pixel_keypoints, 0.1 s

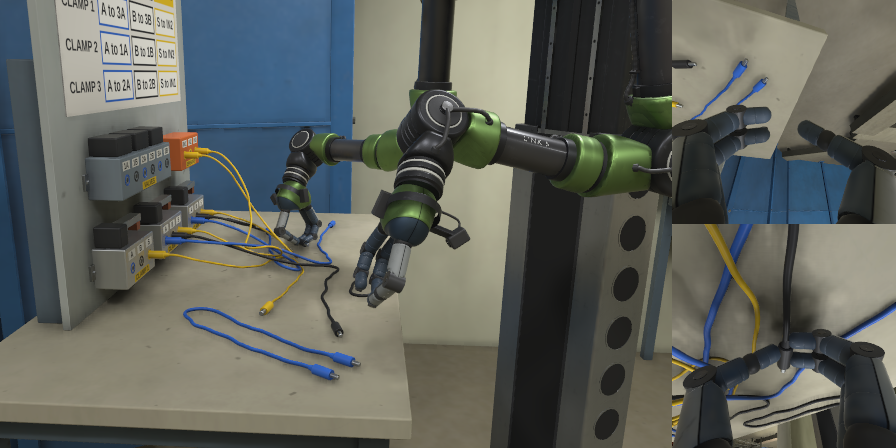R -85 51 1405, 13 99 11, 69 -17 71, 7, tips 0 -12 127, 12 12 129, -12 12 130. L 41 94 739, -40 90 19, 9 24 -97, 26, tips 0 22 129, 12 -21 131, -12 -21 130. Base. Camera 405, 1 -97 -25

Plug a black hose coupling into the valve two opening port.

R458427492460504494467503490t500506497i500495498m500494497 L572481500t500500500i500500500m500500500
